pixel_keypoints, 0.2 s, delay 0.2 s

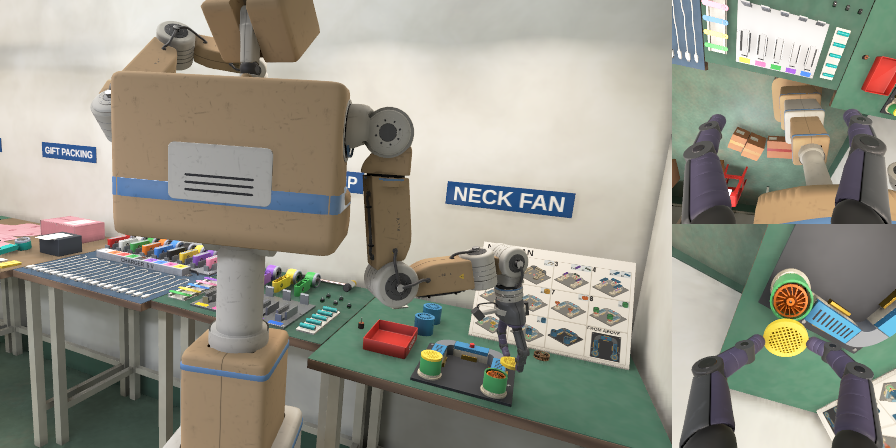R 402 307 1037, 13 97 19, -8 -18 98, 45, tips 0 -29 146, 0 32 146. L -240 -160 1314, -7 98 18, 99 10 -14, 126, tips 0 75 146, 0 -74 147. Base. Camera 558, 7 -98 -18

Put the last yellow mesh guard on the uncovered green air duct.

R655634505664715513654700498t500509497i500488498 L418353500 B500500500
